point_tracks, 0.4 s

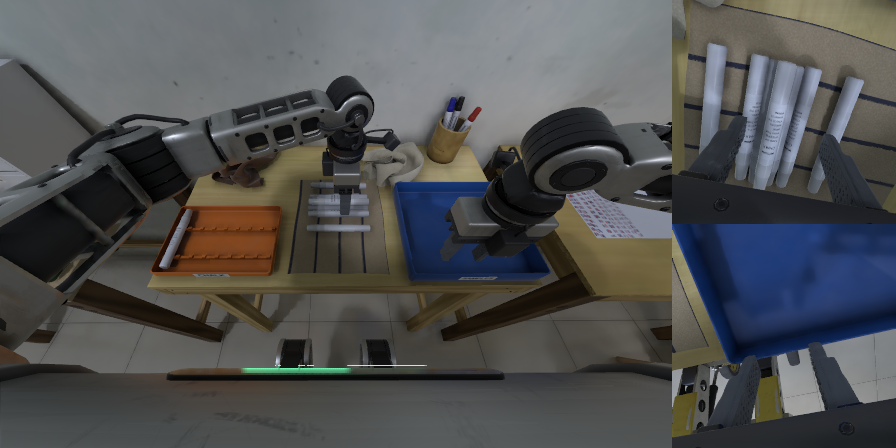R 217 50 383, 0 56 83, 100 0 -1, 45. L 19 -62 509, 0 56 83, 0 83 -56, 66. Base. Head 0 56. Camera 441, 0 -56 -83
0: (506.3, 209.2, 0.283)
1: (442.8, 251.9, 0.383)
2: (481.1, 252.1, 0.383)
10: (345.6, 152.4, 0.409)
11: (343.9, 210.8, 0.485)
12: (343.2, 181.8, 0.533)
base: (0.000, 0.000, 0.000)
head: (-0.001, 0.980)

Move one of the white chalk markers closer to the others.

0: (506.5, 209.2, 0.283)
1: (442.8, 251.9, 0.383)
2: (481.1, 252.1, 0.383)
10: (369.2, 166.3, 0.387)
11: (363.3, 223.6, 0.465)
12: (361.0, 194.9, 0.509)
head: (-0.003, 0.978)
